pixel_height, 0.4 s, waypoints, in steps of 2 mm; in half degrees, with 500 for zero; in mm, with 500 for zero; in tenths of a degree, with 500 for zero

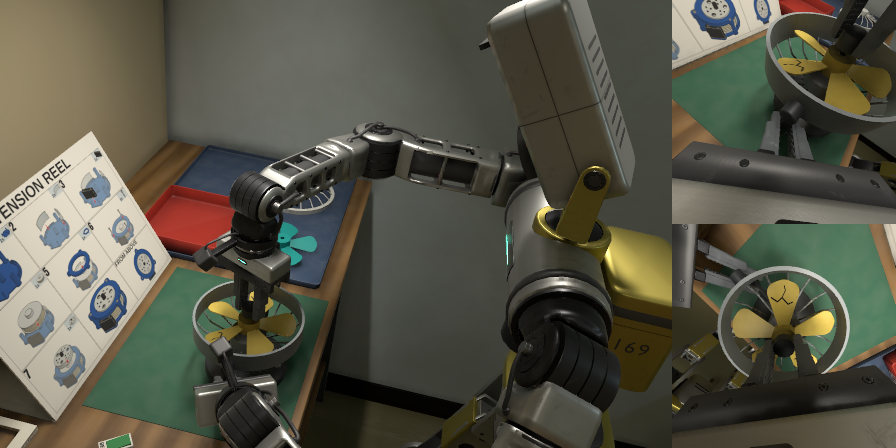R -55 671 735, 0 100 0, -81 0 58, 26. L -78 753 647, -25 57 78, 95 0 30, 12. Base. Camera 1670, 7 56 83, 99 -12 0

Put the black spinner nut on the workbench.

R251293511500502500474 L225383457499500500488
